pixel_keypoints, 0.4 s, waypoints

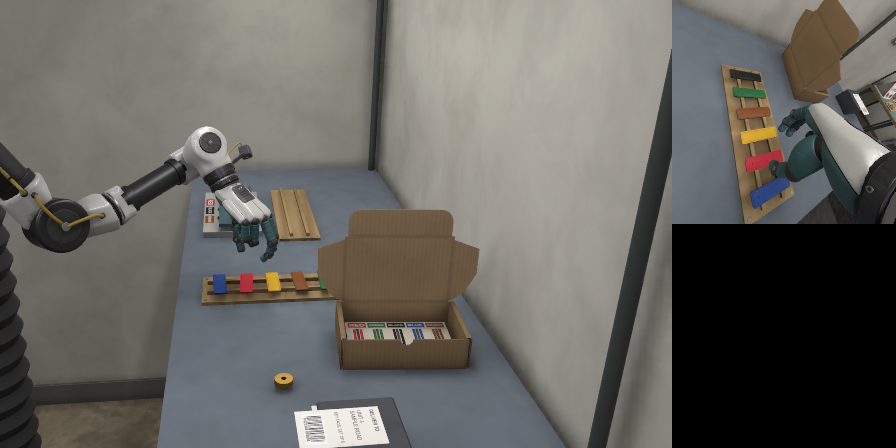R -165 52 1365, -3 93 37, 85 22 -48, 48, tips 15 15 124, 24 78 125, 6 79 125, -10 40 66, -21 39 59. Base. Camera 652, 3 -93 -37

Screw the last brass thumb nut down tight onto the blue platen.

R430504377420587388442608373t501499500i500501500m500501500r500500500l500500500 B500500500
